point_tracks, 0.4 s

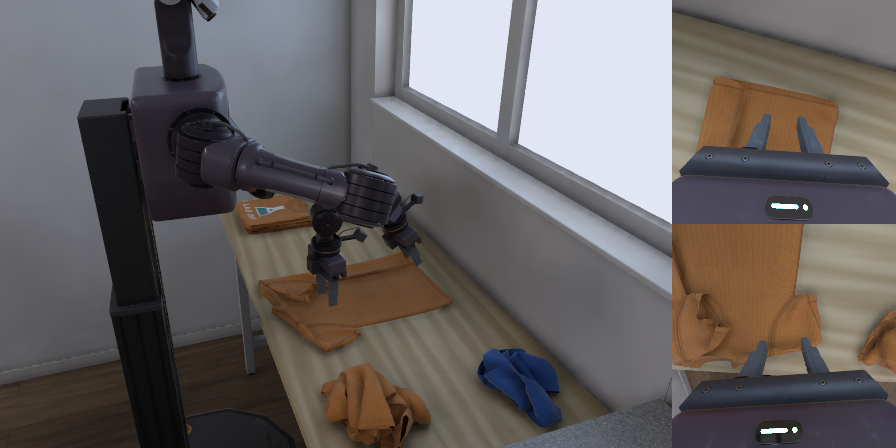R -21 171 1399, 1 89 45, 47 40 -79, 48. L 206 89 1567, 41 69 60, 48 39 -78, 38. Base. Camera 892, -1 -89 -45
0: (325.5, 250.6, 1.345)
1: (319.8, 286.9, 1.426)
2: (332.9, 300.9, 1.372)
10: (395.8, 225.2, 1.496)
11: (417.4, 260.5, 1.545)
12: (405.0, 251.1, 1.590)
base: (0.000, 0.000, 0.000)

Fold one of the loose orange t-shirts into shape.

0: (325.4, 250.3, 1.345)
1: (319.8, 286.8, 1.427)
2: (332.8, 300.7, 1.373)
10: (395.7, 225.0, 1.497)
11: (417.3, 260.3, 1.546)
12: (404.9, 251.0, 1.591)
base: (0.001, -0.021, -0.117)
